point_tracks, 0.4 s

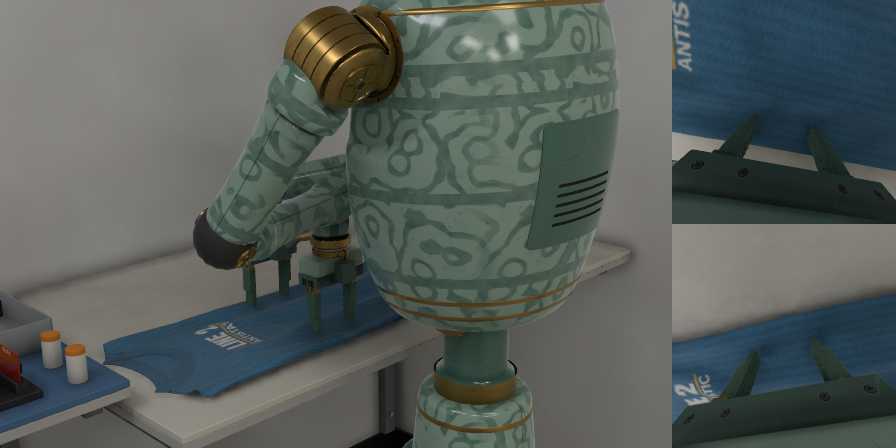R -128 131 1727, 2 96 27, 72 -20 67, 70. L -6 165 1599, 2 96 26, 72 -20 66, 70. Base. Camera 614, -2 -96 -27
0: (264.6, 231.3, 1.695)
1: (248.3, 298.8, 1.697)
2: (285.0, 286.9, 1.757)
10: (330.0, 252.1, 1.567)
11: (350.0, 311.4, 1.628)
12: (312.7, 325.2, 1.569)
base: (0.000, 0.000, 0.000)

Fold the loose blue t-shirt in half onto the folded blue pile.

0: (264.7, 232.5, 1.696)
1: (248.4, 300.0, 1.698)
2: (285.1, 288.1, 1.758)
10: (330.2, 253.0, 1.567)
11: (350.2, 312.3, 1.628)
12: (312.8, 326.1, 1.569)
